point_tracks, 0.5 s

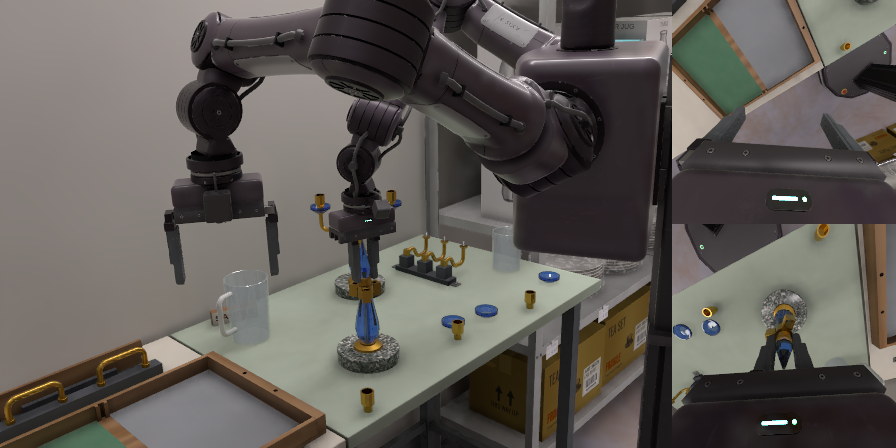R 52 89 1247, 6 95 31, -90 19 -40, 23. L -142 59 897, 6 95 30, 99 -9 10, 110. Base. Camera 638, -6 -95 -30
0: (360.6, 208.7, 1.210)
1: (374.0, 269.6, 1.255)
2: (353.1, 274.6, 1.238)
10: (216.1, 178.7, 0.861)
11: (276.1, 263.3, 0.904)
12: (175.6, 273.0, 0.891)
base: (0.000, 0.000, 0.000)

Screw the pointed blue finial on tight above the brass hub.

0: (361.2, 208.2, 1.211)
1: (372.2, 273.5, 1.237)
2: (355.9, 270.1, 1.257)
10: (216.6, 178.3, 0.861)
11: (276.5, 263.1, 0.904)
12: (176.0, 272.6, 0.891)
